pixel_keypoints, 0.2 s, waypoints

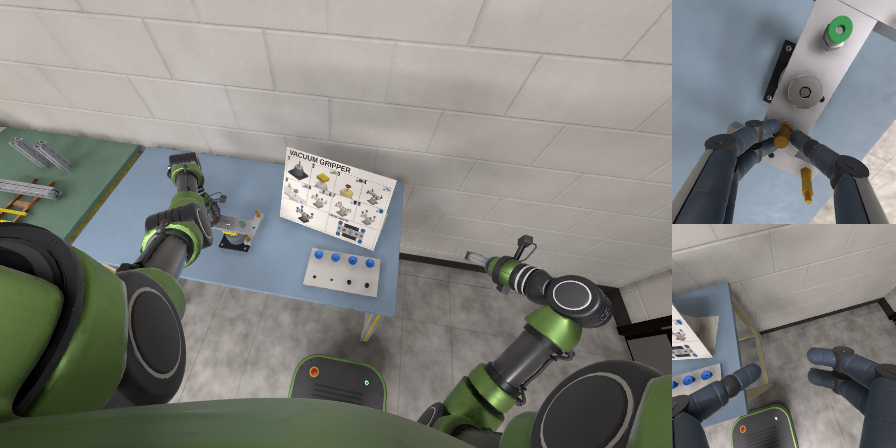R 397 95 688, 23 -6 97, 93 32 -20, 44, tips 0 -31 129, 12 30 131, -12 30 131. L -448 -22 994, -1 41 91, 13 90 -41, 10, tips 0 15 145, 12 -13 147, -12 -12 147. Base. Camera 969, 0 -52 -85

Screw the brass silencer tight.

R672571500642549499664559501t500500500i500500500m500500500 L361466503376493504380487499t500494498i500505498m500505498 B500500500
